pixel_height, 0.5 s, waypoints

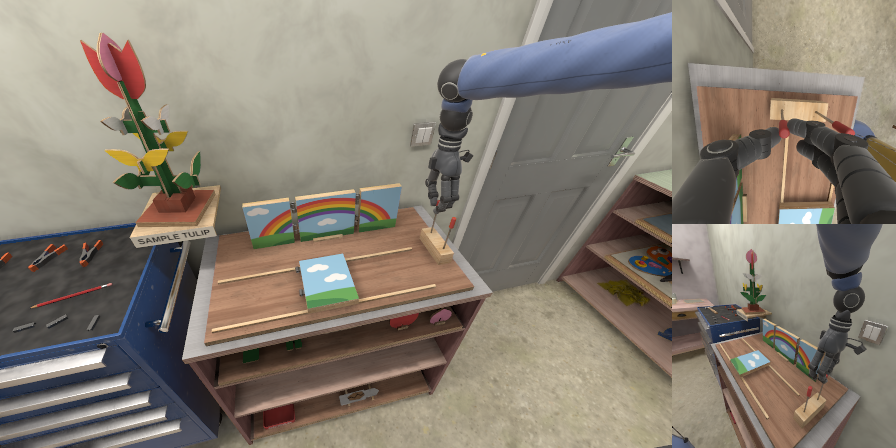R 317 502 723, 2 100 -7, 23 -7 -97, 12, tips 0 -14 176, 15 13 176, -15 28 178. Base. Head -9 39. Camera 688, 0 63 78, 100 0 0

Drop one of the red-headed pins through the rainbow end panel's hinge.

R436184250500500500488t500506498i500494498m500500500 B500500500
